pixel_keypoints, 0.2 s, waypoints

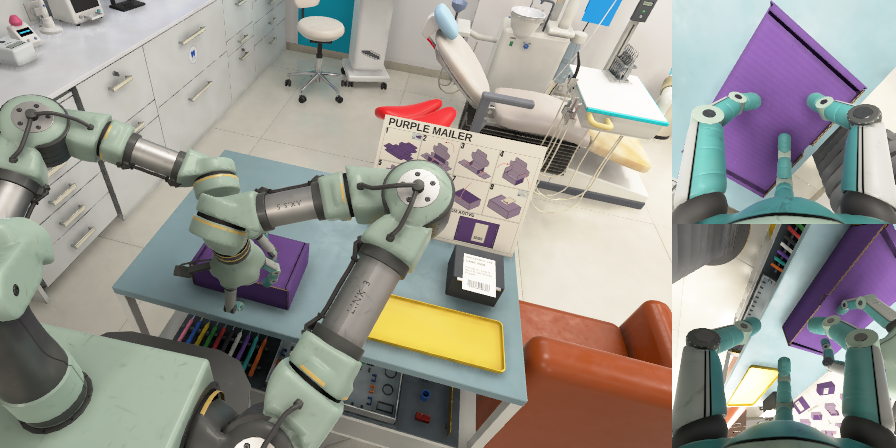R -173 121 804, -3 53 85, 24 -82 52, 61, tips 0 -38 146, 33 20 146, -33 19 146. L -171 64 939, 21 61 76, 78 37 -50, 61, tips 0 38 147, 33 -19 147, -35 -19 147. Base. Camera 809, 9 -72 -69

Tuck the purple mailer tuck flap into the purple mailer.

R400548501403622498419563503t500500500i500501500m500500500 L403484489435544492413524489i500500500m502500500 B500500500
